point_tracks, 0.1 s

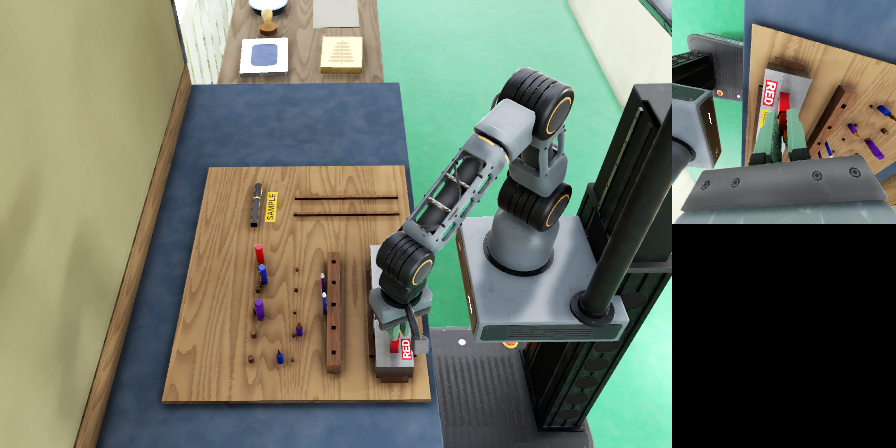R 110 185 1138, 0 68 73, -91 30 -28, 11. Base. Camera 1088, -1 -68 -73
0: (401.0, 285.1, 1.050)
1: (403.5, 322.7, 1.142)
2: (388.1, 328.6, 1.134)
base: (0.000, 0.000, 0.000)

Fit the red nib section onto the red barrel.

0: (400.3, 285.8, 1.050)
1: (403.6, 326.7, 1.138)
2: (387.9, 325.4, 1.140)
